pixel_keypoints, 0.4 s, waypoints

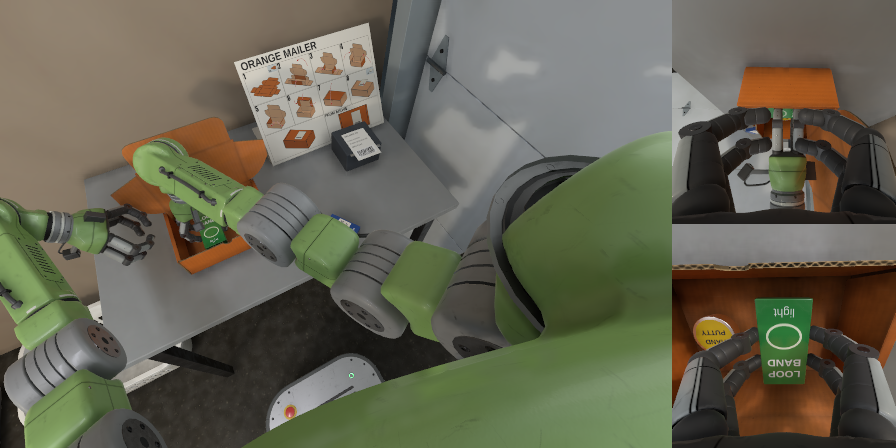R -331 9 800, 0 51 86, -88 41 -24, 50, tips 18 -32 146, 18 33 146, -18 32 146, -18 -33 146. L -432 28 709, 57 13 81, -46 -77 45, 26, tips 18 21 131, 18 -21 130, -18 -21 130, -18 21 130. Base. Camera 1548, 0 -50 -86

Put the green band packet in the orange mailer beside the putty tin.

R361477541389506534369519539t500514496i500479495m500480495r500519495 L251507500313503502316530497t500500499i500499500m500499500r500500500 B500500500
